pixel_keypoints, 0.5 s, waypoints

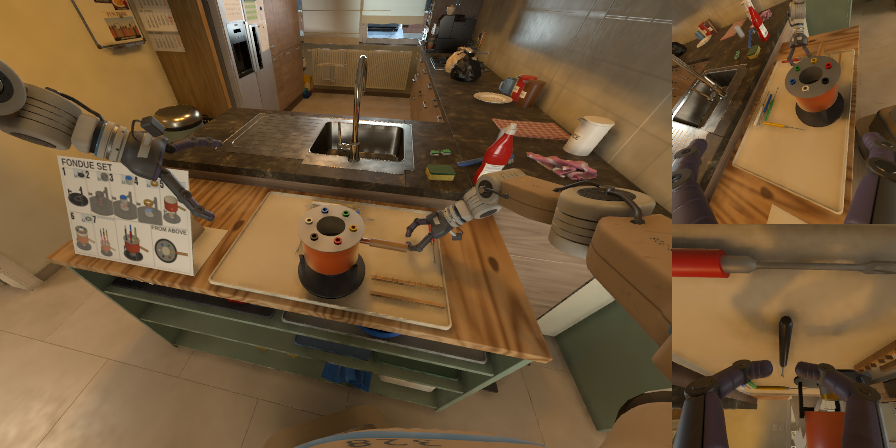R 221 52 739, -63 46 63, -22 67 -71, 22, tips 0 -20 130, 0 19 131. L -247 -96 489, 70 22 68, 13 89 -43, 126, tips 0 92 134, 0 -92 135. Base. Head -13 44. Camera 588, 0 -72 -69

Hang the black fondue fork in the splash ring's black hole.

R600509531566527523566538533t500500500i500500500 L310394500378475500384391500i500500500 B500500500
